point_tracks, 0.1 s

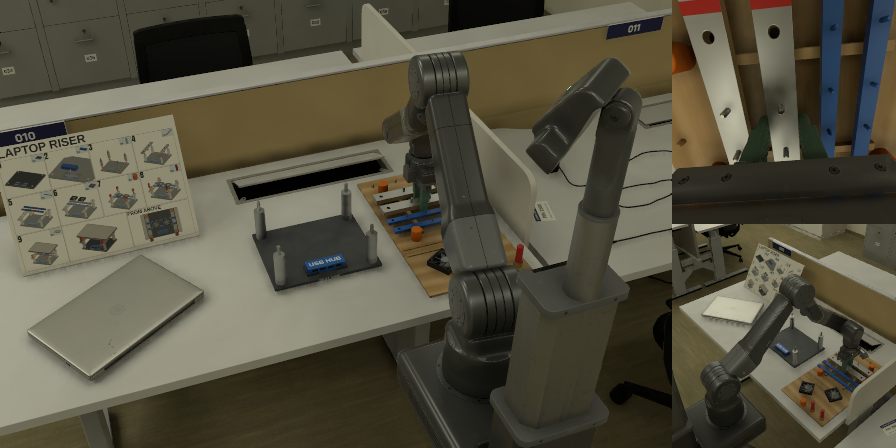R 215 -56 2024, 2 79 61, 32 57 -75, 29. Base. Camera 1213, -2 -79 -61
0: (421.6, 161.3, 1.950)
1: (415.7, 195.6, 2.042)
2: (423.5, 206.3, 2.005)
base: (0.000, 0.000, 0.000)

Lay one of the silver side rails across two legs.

0: (421.5, 156.6, 1.942)
1: (416.5, 192.1, 2.030)
2: (422.6, 201.1, 1.999)
